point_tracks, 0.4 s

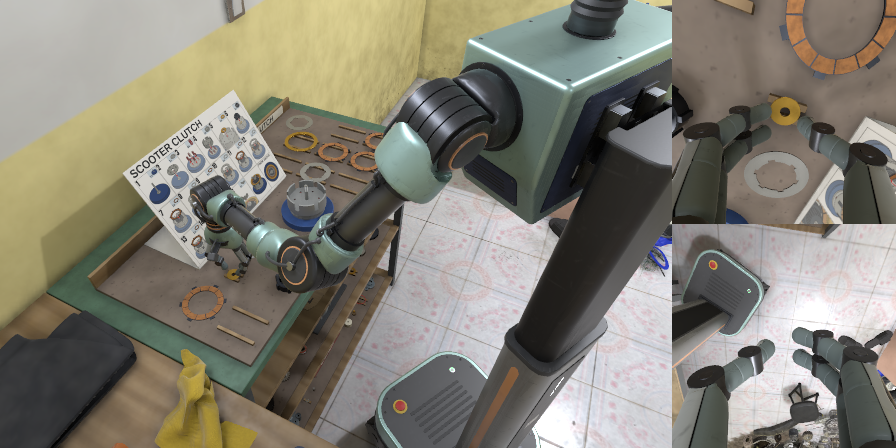R 458 -159 1250, 1 70 72, 29 -69 67, 16, tips 0 -17 146, 12 16 147, -12 16 147. L -258 105 1150, 2 70 71, -98 -13 15, 24, tips 0 21 145, 12 -20 147, -12 -19 146. Base. Camera 940, -1 -70 -71
0: (516.5, 126.5, 1.164)
1: (504.3, 168.2, 1.238)
2: (504.9, 160.2, 1.262)
3: (0.000, -0.017, 0.146)
4: (0.012, 0.016, 0.147)
5: (-0.012, 0.016, 0.147)
10: (221.7, 231.9, 1.065)
11: (222.8, 263.9, 1.154)
12: (239.4, 266.4, 1.147)
13: (0.000, 0.021, 0.145)
14: (0.012, -0.020, 0.147)
15: (-0.012, -0.019, 0.146)
base: (0.000, 0.000, 0.000)

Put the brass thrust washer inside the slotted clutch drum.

0: (516.6, 126.5, 1.164)
1: (504.4, 168.2, 1.238)
2: (504.9, 160.2, 1.262)
4: (0.012, 0.016, 0.146)
5: (-0.012, 0.015, 0.147)
10: (222.3, 234.6, 1.069)
11: (223.3, 266.3, 1.158)
12: (240.0, 268.8, 1.151)
14: (0.012, -0.020, 0.146)
15: (-0.012, -0.020, 0.146)
